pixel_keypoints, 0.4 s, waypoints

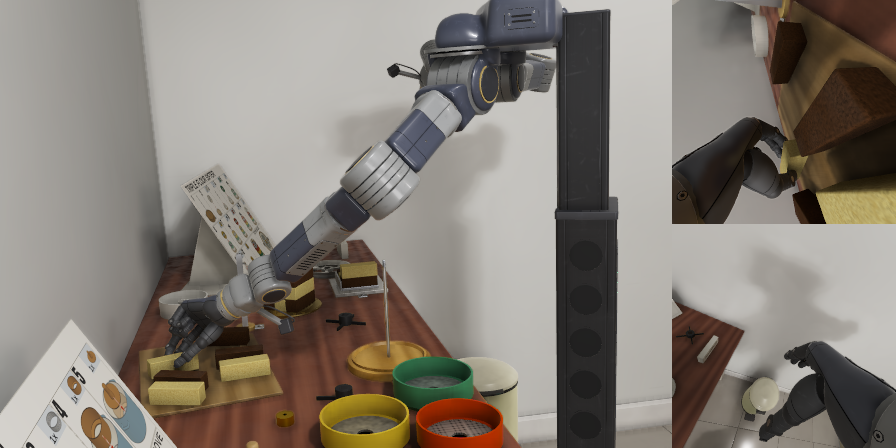R 227 -234 1918, -6 98 19, 7 -19 98, 96, tips 15 -12 123, 21 106 124, 4 106 125, -13 107 122, -28 104 102. L -290 243 1299, -63 74 -21, 46 14 -87, 25, tips 15 -26 124, 24 -66 126, 7 -66 125, -10 -40 62, -21 -39 56. Base. Camera 515, -7 -98 -20

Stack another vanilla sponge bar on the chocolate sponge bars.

R586302500t500500500 L402577511361652518357646508t500496499i500502500m500502499r500499499l500499498 B500500500
